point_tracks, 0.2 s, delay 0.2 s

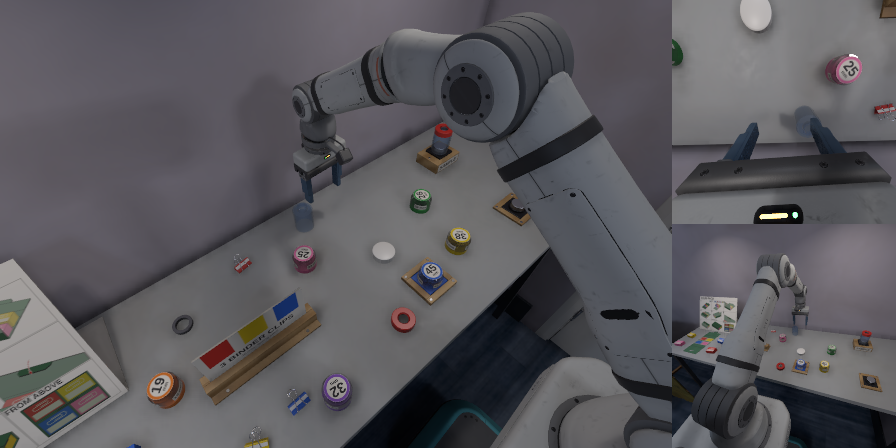R -30 -84 795, 4 66 75, -74 52 -42, 74. Camera 666, -3 -66 -75
0: (318.4, 145.2, 0.704)
1: (336.9, 178.2, 0.814)
2: (306.7, 197.2, 0.775)

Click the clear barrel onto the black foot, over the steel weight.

0: (292.9, 154.2, 0.717)
1: (314.2, 185.5, 0.827)
2: (283.3, 204.5, 0.788)
